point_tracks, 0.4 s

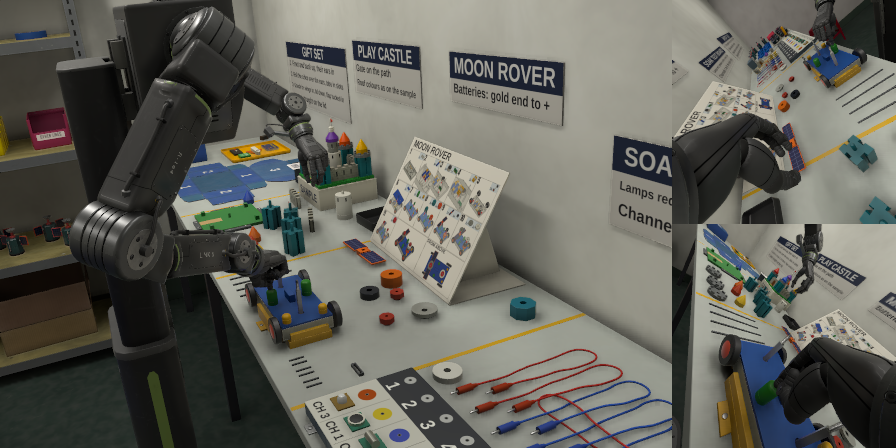R -136 128 1309, 19 79 58, 35 -61 72, 0, tips 18 37 68, 15 40 104, 5 37 62, -8 34 55, -19 32 50. L -64 -115 1673, 9 93 35, -53 -25 81, 26, tips 12 -20 104, 20 -58 105, 5 -58 105, -8 -34 55, -18 -33 50. Base. Camera 1451, -9 -93 -35
0: (253.5, 239.9, 1.240)
1: (267.1, 288.5, 1.302)
2: (271.2, 281.9, 1.316)
3: (0.018, 0.037, 0.068)
4: (0.015, 0.040, 0.104)
5: (0.005, 0.037, 0.062)
6: (-0.008, 0.034, 0.055)
7: (-0.019, 0.032, 0.050)
10: (306.0, 134.6, 1.632)
11: (306.5, 177.7, 1.691)
12: (315.2, 181.1, 1.655)
13: (0.012, -0.020, 0.104)
14: (0.020, -0.058, 0.105)
15: (0.005, -0.058, 0.105)
16: (-0.008, -0.034, 0.055)
17: (-0.018, -0.033, 0.050)
base: (0.000, 0.000, 0.000)

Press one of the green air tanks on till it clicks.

0: (259.4, 233.8, 1.243)
1: (272.4, 283.6, 1.302)
2: (276.4, 277.3, 1.317)
4: (0.014, 0.040, 0.104)
6: (-0.008, 0.033, 0.055)
7: (-0.018, 0.033, 0.050)
10: (306.1, 134.7, 1.632)
11: (306.5, 177.8, 1.691)
12: (315.2, 181.1, 1.655)
15: (0.005, -0.059, 0.105)
